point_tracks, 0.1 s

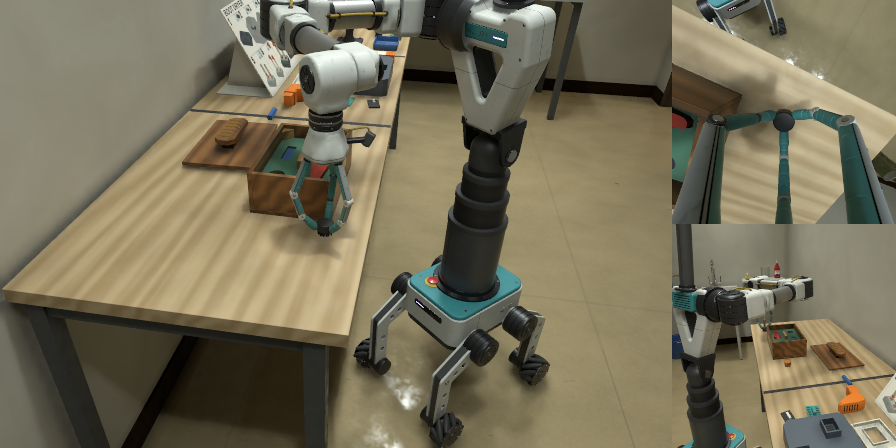R -22 -2 1052, -2 83 55, -26 53 -81, 27, tips 0 -20 198, 17 10 199, -17 10 199. Base. Camera 633, 2 -83 -55
0: (324.3, 167.1, 0.986)
1: (327.2, 215.8, 1.071)
2: (320.5, 228.5, 1.033)
3: (0.000, -0.020, 0.198)
4: (0.017, 0.010, 0.199)
5: (-0.017, 0.010, 0.199)
base: (0.000, 0.000, 0.000)

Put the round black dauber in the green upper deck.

0: (314.3, 132.8, 0.981)
1: (315.8, 186.0, 1.060)
2: (313.4, 194.4, 1.033)
3: (0.000, -0.010, 0.196)
4: (0.003, 0.002, 0.194)
5: (-0.002, 0.002, 0.194)
